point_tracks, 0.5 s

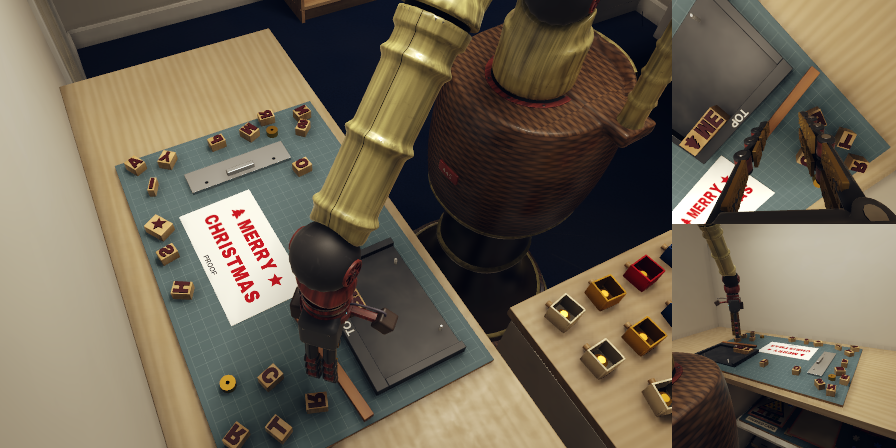R -11 201 859, 0 59 80, -29 77 -57, 44. Base. Camera 887, 0 -60 -80
0: (326.3, 317.8, 0.762)
1: (333.6, 334.9, 0.877)
2: (321.3, 372.7, 0.840)
base: (0.000, 0.000, 0.000)

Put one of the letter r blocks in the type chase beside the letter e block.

0: (313.9, 351.6, 0.740)
1: (336.2, 378.0, 0.843)
2: (295.2, 390.8, 0.831)
